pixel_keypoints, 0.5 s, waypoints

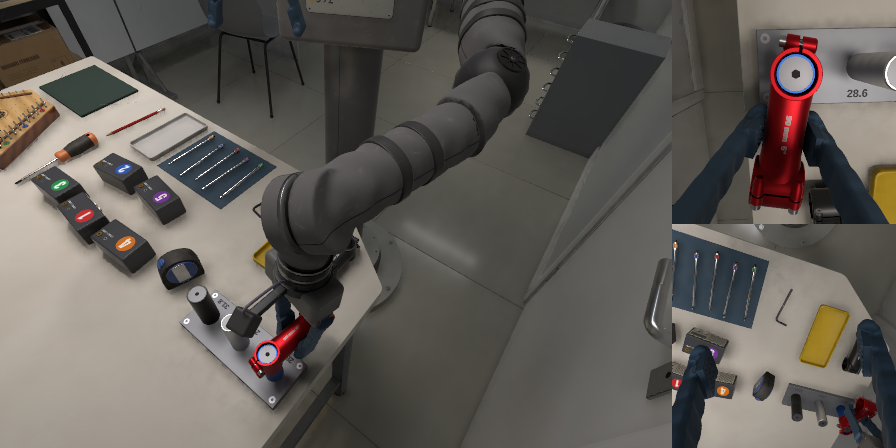R -127 -321 562, -1 63 77, 98 15 -11, 124. L -60 167 522, -14 71 69, -67 -58 47, 27. Camera 586, 1 -63 -77

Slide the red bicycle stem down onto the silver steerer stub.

R406100500 L466584476455652465463667489
